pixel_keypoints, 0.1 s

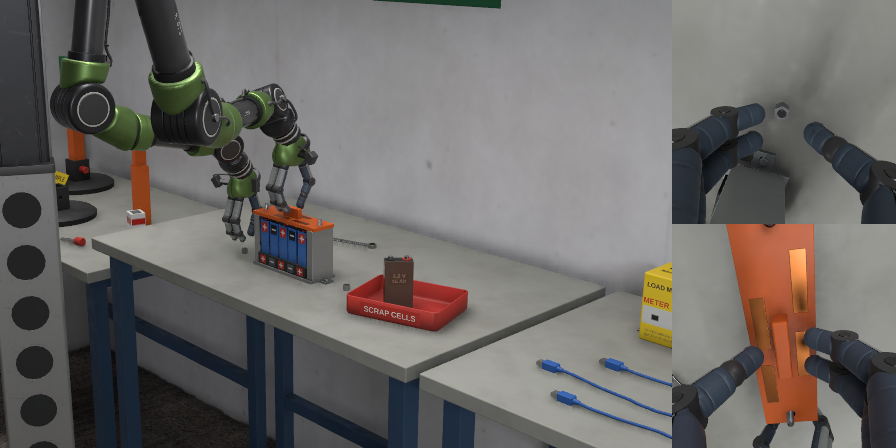R -96 -45 2184, 0 96 28, -73 19 -66, 30, tips 0 -24 146, 12 23 147, -12 23 147. L -212 19 2336, 0 96 27, 54 -23 81, 29, tips 0 24 146, 12 -22 147, -12 -23 147. Base. Camera 708, 0 -96 -27

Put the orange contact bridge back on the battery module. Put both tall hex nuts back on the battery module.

R460370491470449492450455490t500500500i500500500m500500500 L407436500416506501401515499t500500500i500500500m500500500 B500500500
